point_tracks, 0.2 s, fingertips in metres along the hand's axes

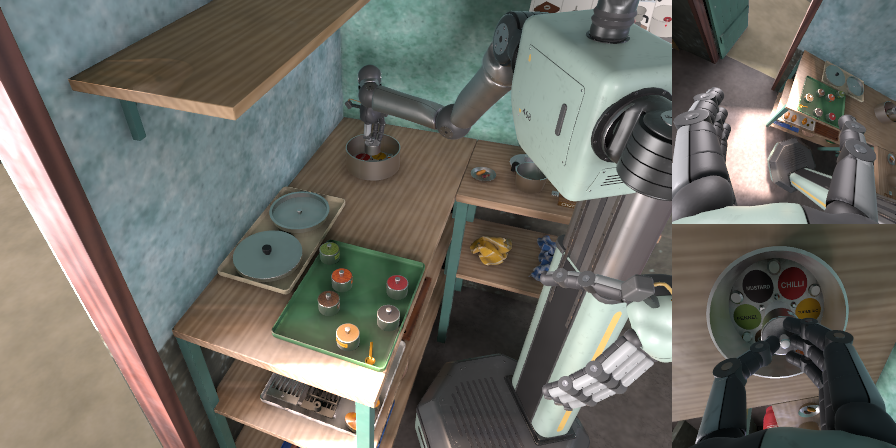R 127 -301 1748, 9 69 72, 42 -68 60, 9, tips 0 -13 144, 23 8 145, 0 13 148, -23 8 145. L 268 131 600, -69 32 65, 13 -83 55, 126, tips 0 76 145, 23 -74 147, 0 -74 147, -23 -74 147. Base. Camera 1026, -4 -76 -65
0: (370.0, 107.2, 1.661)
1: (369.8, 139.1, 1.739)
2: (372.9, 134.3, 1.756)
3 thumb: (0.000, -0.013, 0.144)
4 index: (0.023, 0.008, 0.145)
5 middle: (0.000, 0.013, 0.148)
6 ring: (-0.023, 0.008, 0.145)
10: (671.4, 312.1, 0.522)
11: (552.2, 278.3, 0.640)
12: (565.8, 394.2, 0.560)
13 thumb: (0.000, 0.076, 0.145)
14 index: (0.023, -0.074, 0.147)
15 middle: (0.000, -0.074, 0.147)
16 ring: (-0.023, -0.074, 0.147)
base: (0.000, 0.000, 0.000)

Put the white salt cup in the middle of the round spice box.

0: (369.7, 114.1, 1.679)
1: (370.1, 144.6, 1.759)
2: (372.2, 141.3, 1.771)
3 thumb: (0.000, -0.009, 0.142)
4 index: (0.023, 0.009, 0.145)
5 middle: (0.000, 0.006, 0.145)
6 ring: (-0.023, 0.009, 0.145)
10: (671.1, 312.2, 0.522)
11: (552.0, 278.3, 0.640)
12: (565.5, 394.2, 0.560)
